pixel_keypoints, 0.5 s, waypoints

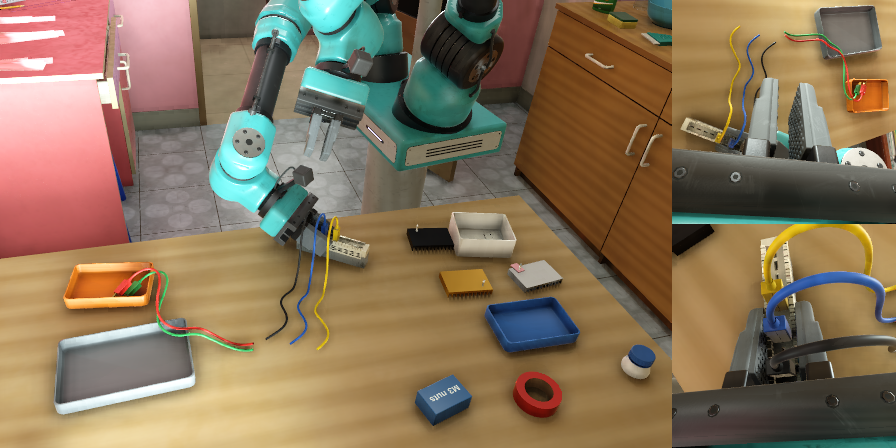R -19 27 975, 79 61 7, -36 55 -76, 20. L -25 -108 810, -24 95 -20, -96 -27 -12, 13. Camera 639, 6 -80 -60

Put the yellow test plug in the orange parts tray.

R432462504490521496486530511 L537309572505414603525422592
